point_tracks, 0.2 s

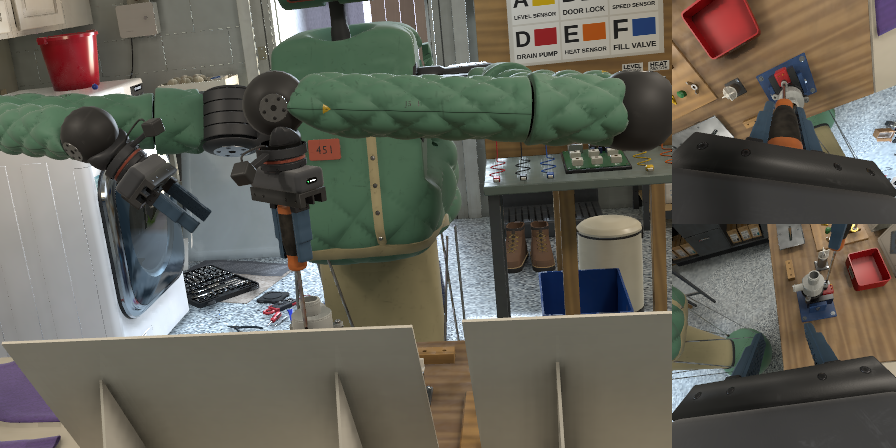R -219 -10 1417, 78 62 7, -14 28 -95, 55. L -57 37 1270, 12 96 26, -66 -12 74, 29. Camera 584, -12 -96 -27
0: (134.1, 169.1, 1.409)
1: (202.0, 210.3, 1.452)
2: (188.2, 223.4, 1.381)
10: (283.1, 166.5, 1.238)
11: (283.9, 247.2, 1.288)
12: (305.7, 252.2, 1.252)

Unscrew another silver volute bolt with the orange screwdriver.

0: (134.4, 168.8, 1.409)
1: (202.2, 210.1, 1.453)
2: (188.3, 223.2, 1.381)
10: (284.0, 166.6, 1.239)
11: (288.6, 249.8, 1.274)
12: (301.6, 249.8, 1.267)
